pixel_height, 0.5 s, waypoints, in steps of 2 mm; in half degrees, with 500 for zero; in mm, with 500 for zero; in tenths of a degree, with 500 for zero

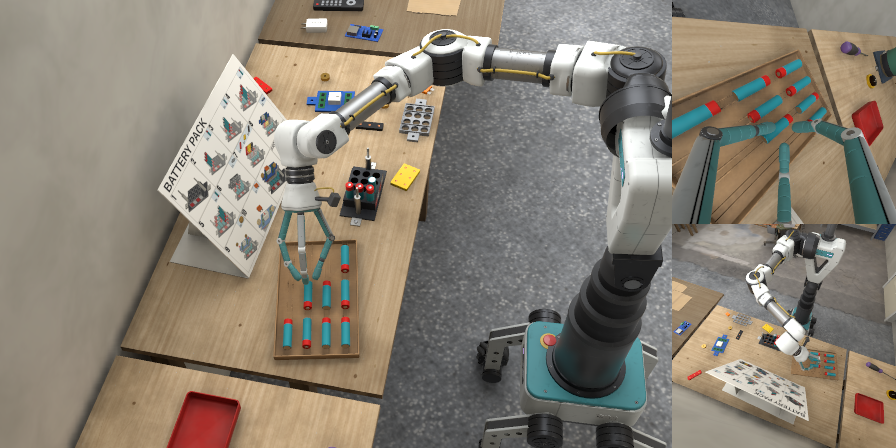R -141 1318 885, 1 77 -64, -87 -32 -39, 27, tips 0 -21 199, 17 10 199, -17 10 199. Base. Camera 2176, -5 79 61, 100 6 0

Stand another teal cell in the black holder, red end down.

R307285410500500501497t500503500i498499500m501499500 B500500500
